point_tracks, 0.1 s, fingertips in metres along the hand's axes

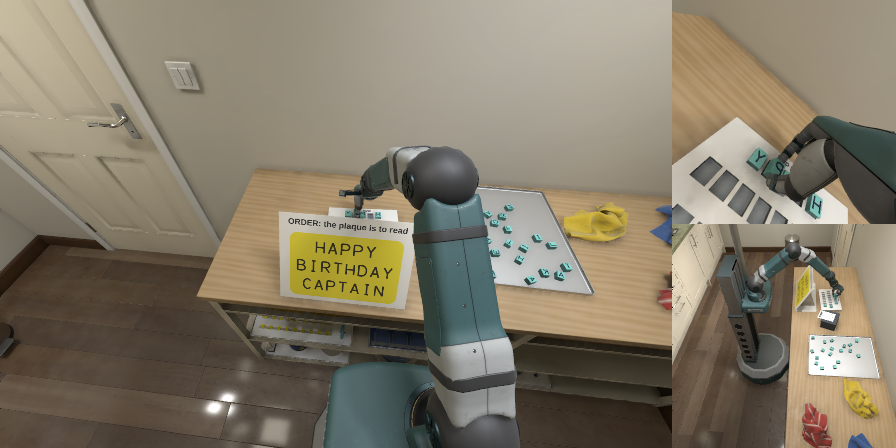R 75 -47 956, -11 73 67, 3 -67 74, 10, tips 15 29 124, 15 63 125, 7 45 63. Base. Camera 747, 0 -64 -77
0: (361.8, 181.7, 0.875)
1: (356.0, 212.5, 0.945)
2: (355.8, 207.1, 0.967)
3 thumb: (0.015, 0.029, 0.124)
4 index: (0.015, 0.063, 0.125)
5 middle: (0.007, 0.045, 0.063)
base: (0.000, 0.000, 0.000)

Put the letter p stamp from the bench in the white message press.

0: (362.1, 183.1, 0.872)
1: (355.9, 212.2, 0.949)
2: (355.8, 208.4, 0.963)
3 thumb: (0.016, 0.038, 0.121)
4 index: (0.017, 0.054, 0.123)
